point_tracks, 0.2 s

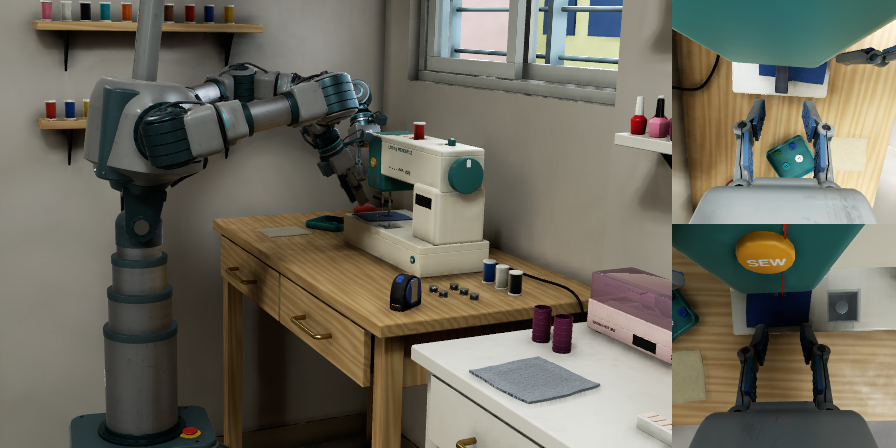R 53 -66 2395, 45 81 38, 41 19 -89, 40. L 91 -126 2514, 15 97 -19, -90 6 -43, 46. Camera 556, 2 -98 -20
0: (334.6, 155.3, 2.349)
1: (351.3, 194.3, 2.421)
2: (361.8, 198.3, 2.368)
10: (363.0, 129.6, 2.536)
11: (358.9, 174.5, 2.500)
12: (381.6, 173.5, 2.528)

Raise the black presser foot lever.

0: (334.0, 158.0, 2.358)
1: (351.4, 196.0, 2.431)
2: (362.1, 200.0, 2.378)
10: (363.8, 131.3, 2.536)
11: (359.9, 175.9, 2.498)
12: (382.9, 174.8, 2.525)
